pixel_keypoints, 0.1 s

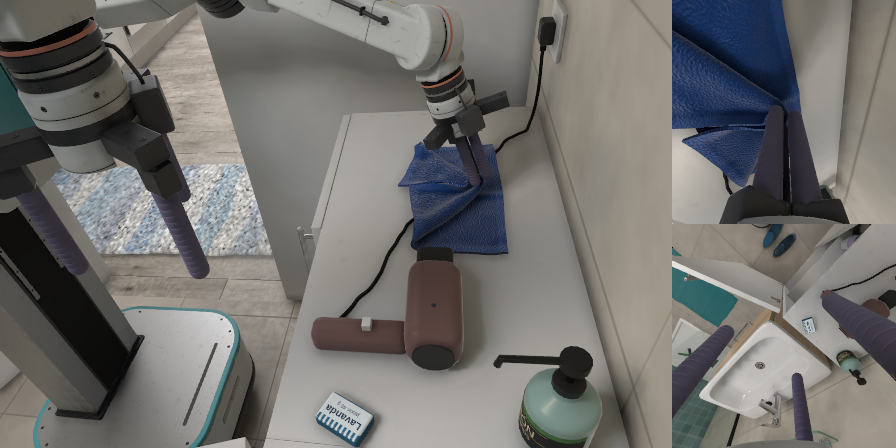R -164 12 444, 13 74 66, 16 -67 73, 116. L 237 -82 825, 44 75 49, 88 -24 -41, 9. Camera 563, -13 -74 -65

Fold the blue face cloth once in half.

R257343500280606500346449500 L621352519663432506632448520
